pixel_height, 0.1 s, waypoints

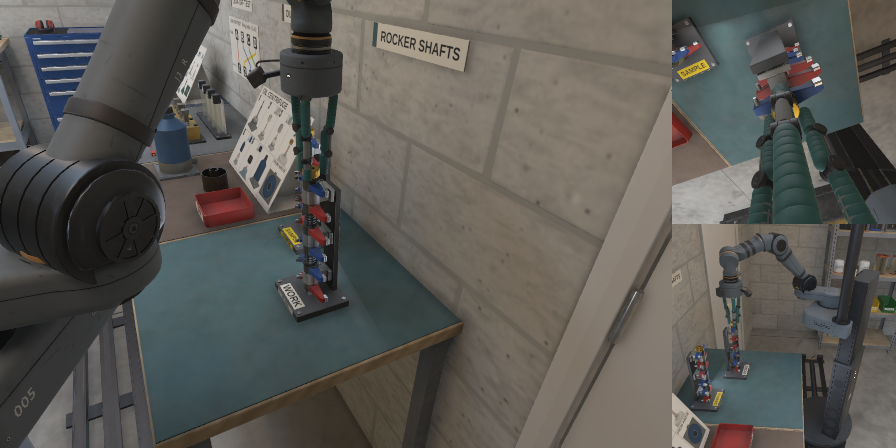R -36 305 706, 0 100 1, 75 1 -66, 31. Base. Camera 608, 2 51 86, 100 -3 0

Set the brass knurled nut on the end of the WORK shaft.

R310167304500534501494 B500500499
